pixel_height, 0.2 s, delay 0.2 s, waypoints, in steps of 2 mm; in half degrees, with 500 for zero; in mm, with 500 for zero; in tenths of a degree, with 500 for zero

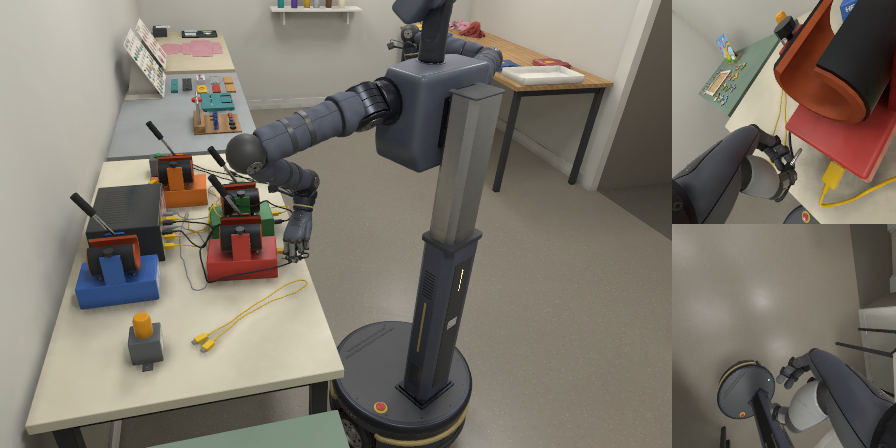R 291 579 1931, -32 74 -59, 68 62 40, 28, tips 15 25 124, 24 68 126, 6 68 125, -10 40 66, -22 39 60. L -92 858 1225, 6 100 5, 27 -7 96, 8, tips 19 -37 124, 24 -62 126, 5 -58 124, -10 -43 55, -22 -42 51. Base. Camera 1711, 2 52 85, 100 -4 0

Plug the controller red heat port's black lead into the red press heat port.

R405094566t500499500i500499500m500500499r500500500l500500500 L294257422500500500492t498485494i498511496m500504498r500501500l500500500 B500500500
